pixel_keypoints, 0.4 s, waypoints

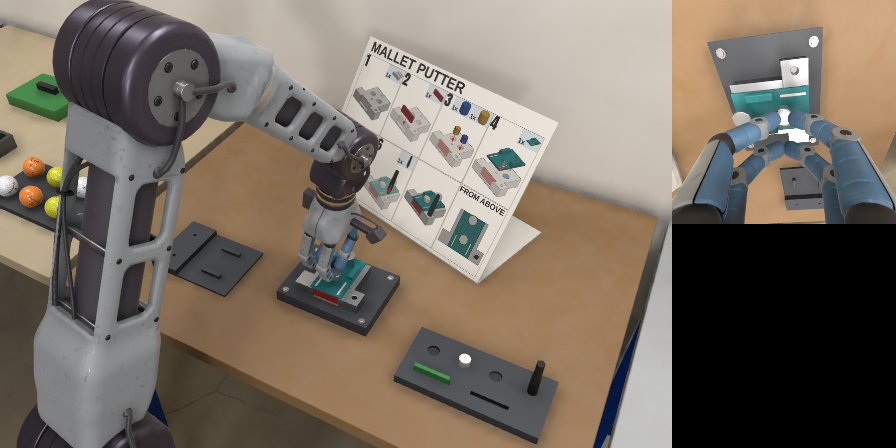R -15 64 1079, -9 69 72, -56 56 -61, 7, tips 18 -11 146, 18 12 146, -18 6 144, -18 -6 144. Base. Camera 842, -1 -74 -67

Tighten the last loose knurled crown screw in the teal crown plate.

R497479499488547500488574486t500492501i500506501m500512503r500488503 B500500500
